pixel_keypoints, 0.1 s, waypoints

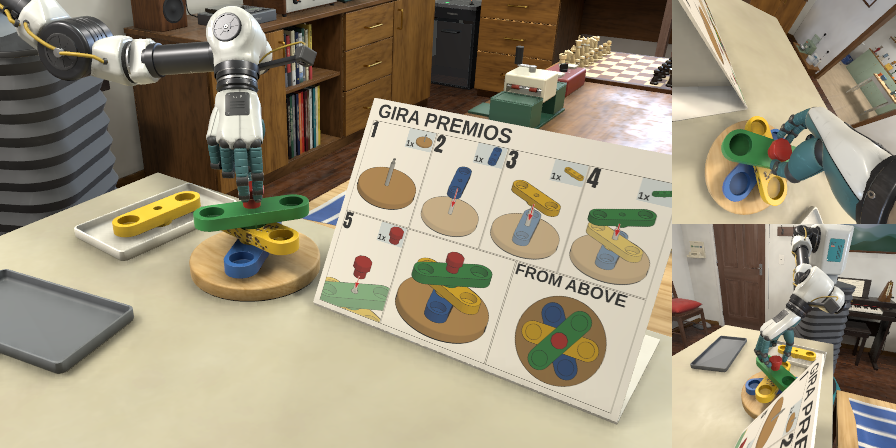R -124 -55 1030, 1 89 45, 7 45 -89, 33, tips 15 22 125, 24 71 125, 6 71 125, -10 40 66, -21 39 60. Base. Camera 544, 0 -90 -44

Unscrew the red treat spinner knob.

R410325501416435493414450507t501511497i500495500m500496498r500500497l500501498 B500500500
